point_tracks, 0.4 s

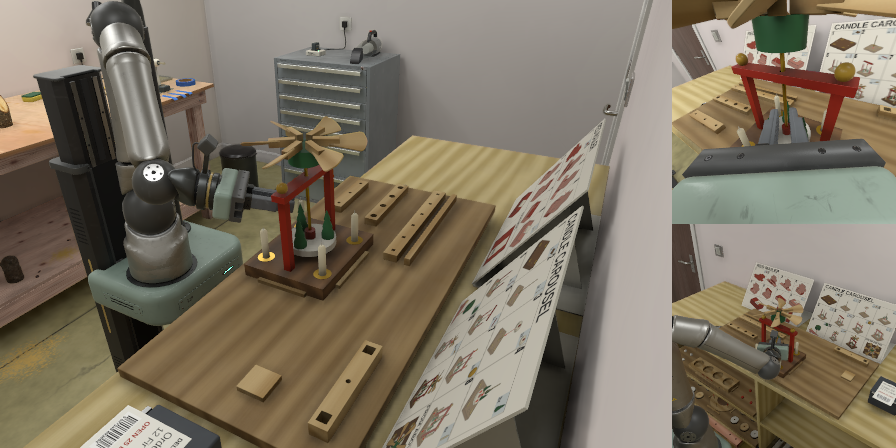R -85 -37 879, 98 15 15, 6 49 -87, 15. Base. Camera 1381, -1 -88 -48
0: (217.2, 190.8, 0.861)
1: (286.6, 197.4, 0.894)
2: (286.2, 206.3, 0.864)
base: (0.000, 0.000, 0.000)

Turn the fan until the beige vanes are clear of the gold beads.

0: (174.5, 172.8, 0.835)
1: (246.6, 184.7, 0.880)
2: (244.4, 195.9, 0.841)
